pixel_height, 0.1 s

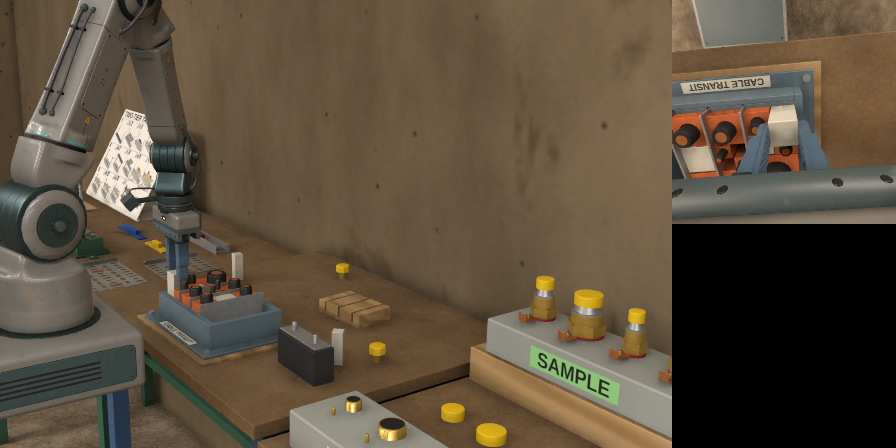R -294 529 1637, 0 100 0, -57 0 83, 28. Base. Camera 629, 0 26 97, 100 -1 0

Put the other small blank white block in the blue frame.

R177270101500499500490 B500500500
